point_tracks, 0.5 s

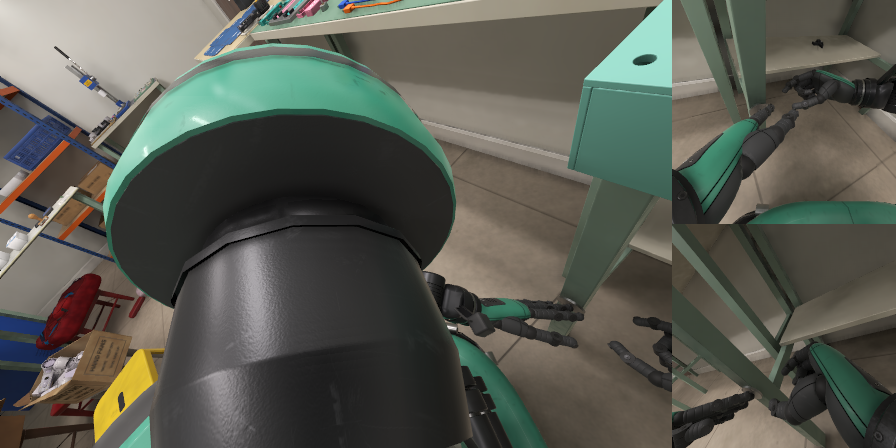R 477 180 416, -30 -29 91, 70 -71 0, 25, tips 15 19 124, 15 74 125, 7 44 74, -10 40 66, -22 39 60. L 352 235 468, 51 85 10, -85 52 -7, 49, tips 69 -88 86, 35 -146 93, 6 -158 96, -23 -148 94, -49 -123 83. Base. Head 80 49. Camera 981, -50 -50 -71
0: (767.4, 404.2, 0.307)
1: (622.2, 345.0, 0.416)
2: (641.5, 325.1, 0.416)
3: (0.015, 0.019, 0.124)
4: (0.015, 0.074, 0.125)
5: (0.007, 0.044, 0.074)
6: (-0.010, 0.040, 0.066)
7: (-0.022, 0.039, 0.060)
10: (499.7, 298.3, 0.456)
11: (514.1, 363.5, 0.466)
12: (544.7, 342.2, 0.471)
13: (0.069, -0.088, 0.086)
14: (0.035, -0.146, 0.093)
15: (0.006, -0.158, 0.096)
16: (-0.023, -0.148, 0.094)
17: (-0.049, -0.123, 0.083)
base: (0.000, 0.000, 0.000)
head: (1.389, 0.850)

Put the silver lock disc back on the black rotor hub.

0: (767.6, 404.1, 0.307)
1: (622.2, 345.0, 0.416)
2: (641.7, 325.0, 0.416)
5: (0.007, 0.044, 0.075)
7: (-0.021, 0.039, 0.060)
10: (504.7, 298.4, 0.451)
11: (518.3, 364.5, 0.461)
12: (551.2, 342.4, 0.465)
15: (0.010, -0.166, 0.081)
16: (-0.023, -0.148, 0.093)
17: (-0.049, -0.124, 0.082)
head: (1.387, 0.850)
